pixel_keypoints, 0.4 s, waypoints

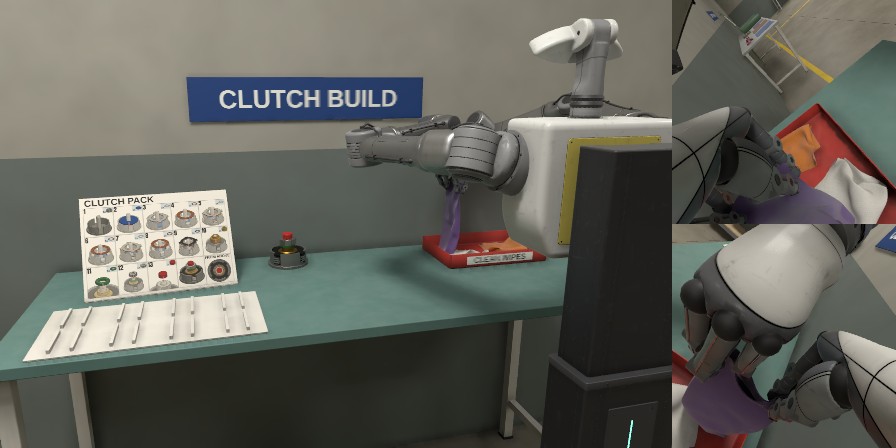R 393 -139 1820, -1 95 31, -97 6 -23, 0, tips 17 41 136, 27 57 137, 7 55 137, -11 47 60. L 414 -117 1732, -1 95 31, -97 7 -23, 0, tips 17 -43 136, 26 -55 136, 8 -55 137, -11 -47 60. Base. Camera 564, 0 -97 -25

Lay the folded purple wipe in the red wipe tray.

R642424527642472527636473527t502519494i497492497m499491495r500500500 L656430529649482528655481528t502482494i497508497m498509495r500500500 B500500500
